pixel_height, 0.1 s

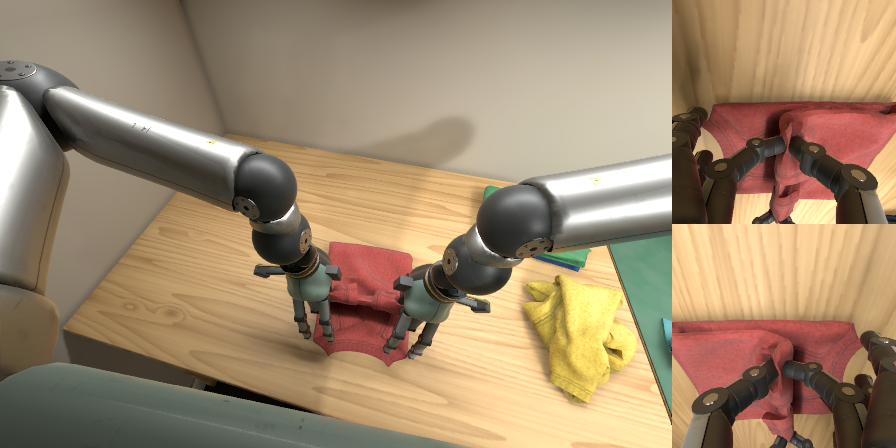R 129 537 214, -18 97 15, -17 11 -98, 0, tips 0 -12 143, 23 78 145, 0 6 142, -23 77 145. L -21 537 242, 22 97 8, 17 -12 98, 0, tips 0 12 142, 23 -78 145, 0 -5 143, -23 -78 145. Base. Head 10 52. Camera 600, 0 79 61, 100 0 0

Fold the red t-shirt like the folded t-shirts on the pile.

R401317055500500500499t500525487i500500500m500469480r500500500 L324303054t500476487i500499500m500532478r500500500 B500500500
